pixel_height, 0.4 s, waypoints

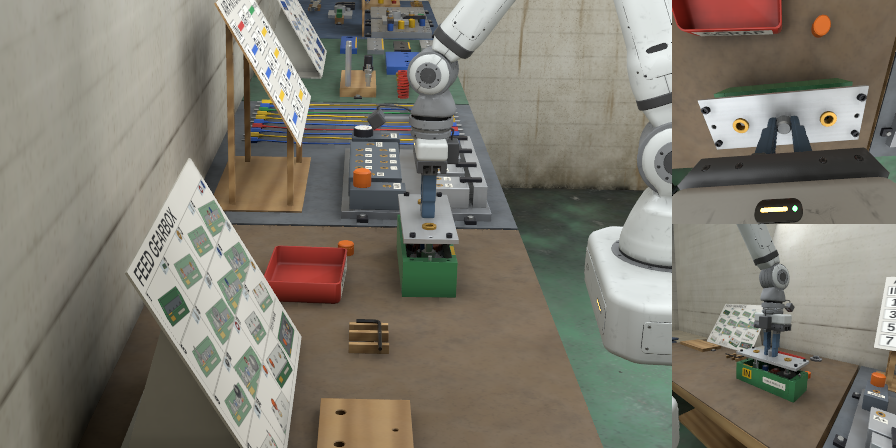R 155 562 1722, 0 100 0, 1 0 100, 19. Base. Camera 672, 0 33 95, 100 -1 0

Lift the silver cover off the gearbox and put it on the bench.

R428194134500500500481 B500500500
